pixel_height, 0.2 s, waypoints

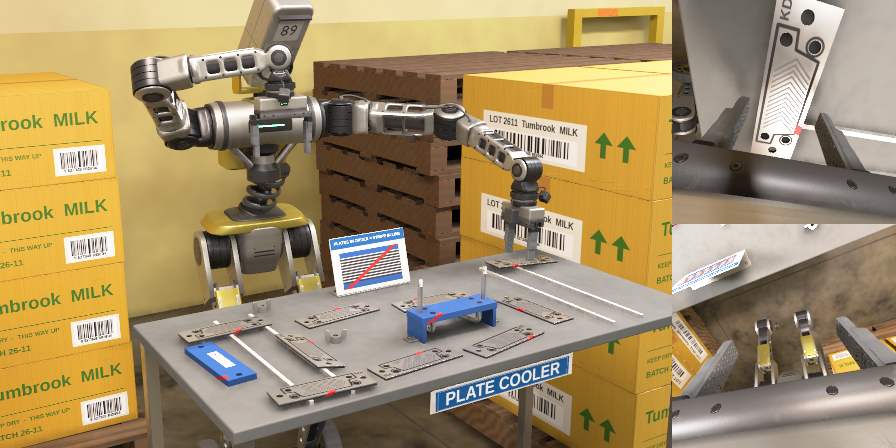R -128 330 1952, 0 100 0, -92 0 -38, 110. L 448 622 2097, -6 100 -3, 45 0 -89, 74. Base. Camera 658, 0 25 97, 100 2 0

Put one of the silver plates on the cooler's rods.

R281149328 L518256023500501500500
